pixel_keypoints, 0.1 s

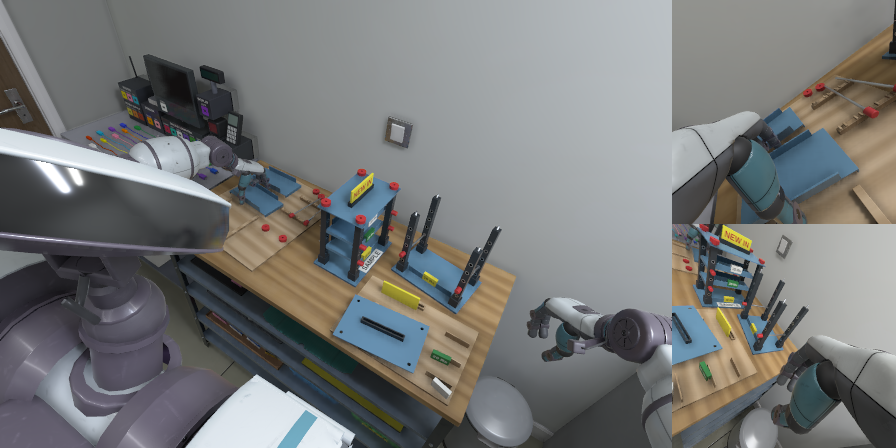R 456 260 780, -6 73 68, 4 -68 74, 33, tips 22 31 154, 33 84 155, 9 84 154. L -311 -119 1365, -4 74 67, -65 49 -58, 73, tips 22 6 153, 21 -122 155, 8 -54 93. Base. Camera 890, 5 -74 -67

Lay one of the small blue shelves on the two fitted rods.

R733629500711694497700657503t500500500i500500500m500500500 L415414502410460504427447499t500500500i500500500m500500500 B500500500
